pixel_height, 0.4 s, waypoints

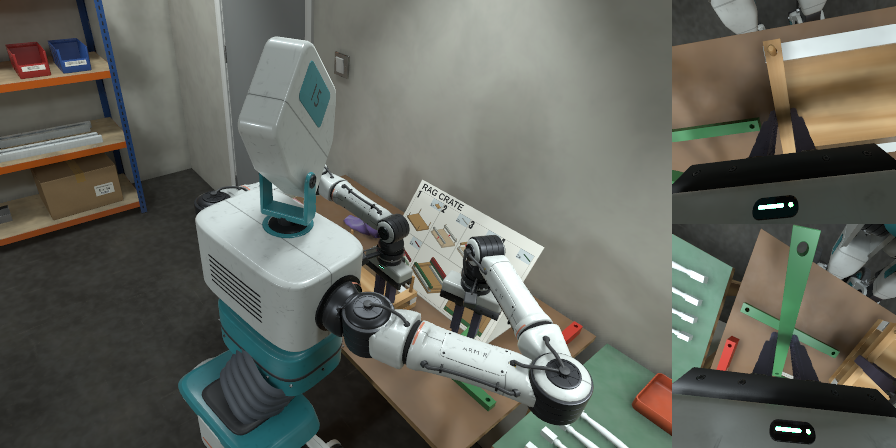R 323 812 749, 0 100 0, -83 0 55, 24. L 164 889 930, 0 100 0, -60 0 80, 24. Base. Camera 941, 2 56 83, 100 -4 0

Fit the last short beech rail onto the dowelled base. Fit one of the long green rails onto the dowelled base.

R460339128500500500488 L382306050500500500518 B500500500
